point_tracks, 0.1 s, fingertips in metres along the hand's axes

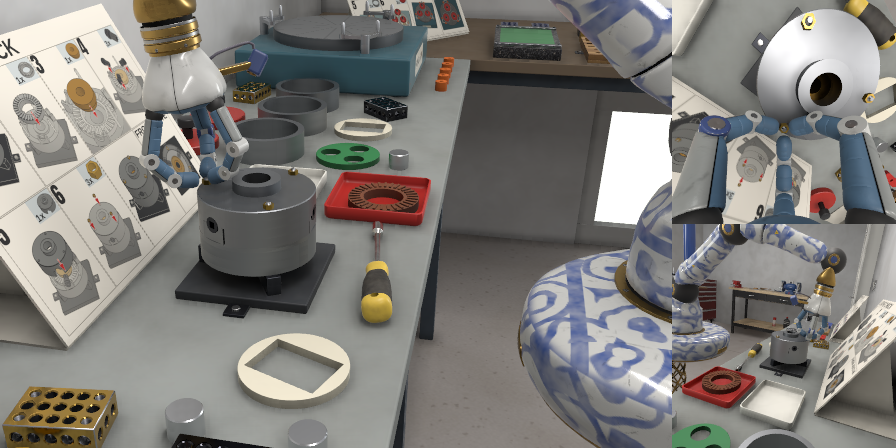R -146 -47 840, 16 91 38, 0 39 -92, 14, tips 0 -15 133, 13 8 132, -13 8 133. Base. Camera 426, 0 -91 -42
0: (180.2, 76.0, 0.794)
1: (207.9, 175.9, 0.856)
2: (203.0, 186.2, 0.824)
3 thumb: (0.000, -0.015, 0.133)
4 index: (0.013, 0.008, 0.132)
5 middle: (-0.013, 0.008, 0.133)
base: (0.000, 0.000, 0.000)

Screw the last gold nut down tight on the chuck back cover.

0: (180.0, 76.2, 0.795)
1: (201.3, 178.2, 0.853)
2: (209.7, 184.3, 0.827)
3 thumb: (0.000, -0.012, 0.133)
4 index: (0.011, 0.007, 0.132)
5 middle: (-0.011, 0.007, 0.133)
